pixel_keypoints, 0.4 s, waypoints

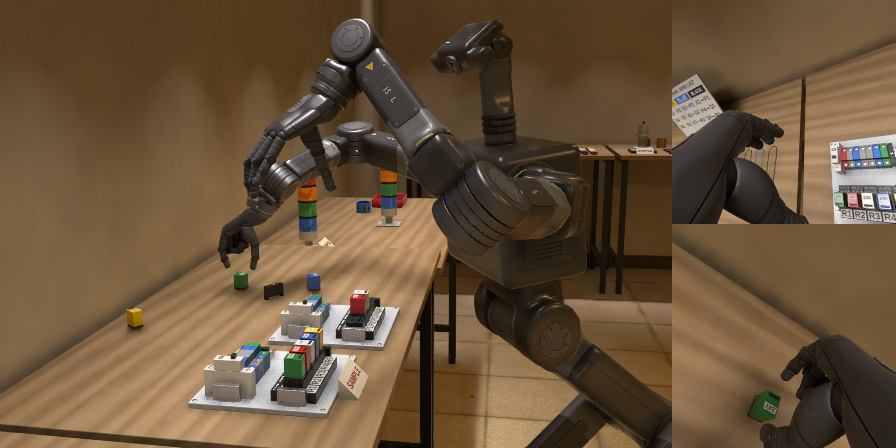R -226 93 1739, 3 98 20, -94 -5 35, 33, tips 15 13 124, 15 80 126, 6 43 74, -10 40 66, -22 40 59. L -66 -56 1103, 3 98 20, 97 -7 24, 96, tips 15 12 123, 21 -106 124, 4 -106 125, -13 -107 122, -28 -104 102. Base. Camera 502, -3 -98 -20

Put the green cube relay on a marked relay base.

R402504505413579507396578503t500508500i500491500m500500500r500500500l500500500 B500500500
